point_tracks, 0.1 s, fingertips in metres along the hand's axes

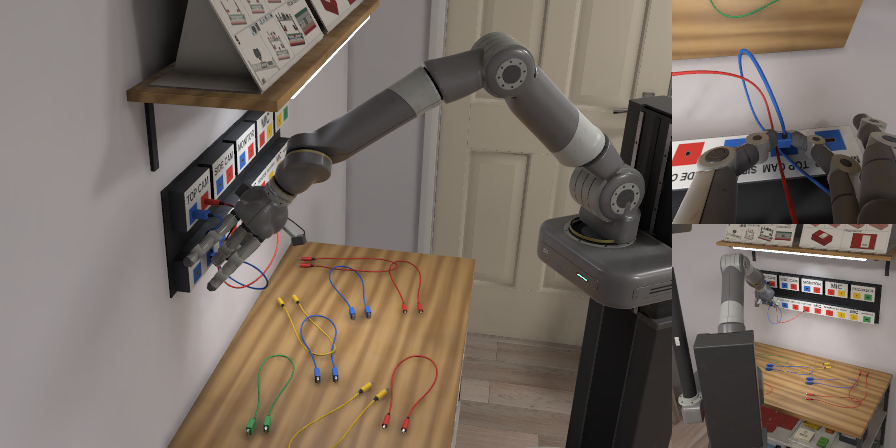R -224 62 1618, -63 66 41, -28 30 -91, 13, tips 0 -19 174, 30 98 175, 0 17 177, -30 131 151. Base. Camera 1852, 1 -91 -42
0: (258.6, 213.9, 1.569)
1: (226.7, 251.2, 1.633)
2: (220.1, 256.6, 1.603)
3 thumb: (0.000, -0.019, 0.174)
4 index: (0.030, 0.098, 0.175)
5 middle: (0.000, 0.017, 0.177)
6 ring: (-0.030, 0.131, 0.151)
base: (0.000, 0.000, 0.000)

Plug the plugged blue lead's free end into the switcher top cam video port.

0: (259.0, 214.0, 1.568)
1: (227.3, 251.2, 1.633)
2: (220.3, 257.0, 1.601)
3 thumb: (0.000, -0.026, 0.176)
4 index: (0.030, 0.125, 0.157)
5 middle: (0.000, 0.024, 0.179)
6 ring: (-0.030, 0.123, 0.159)
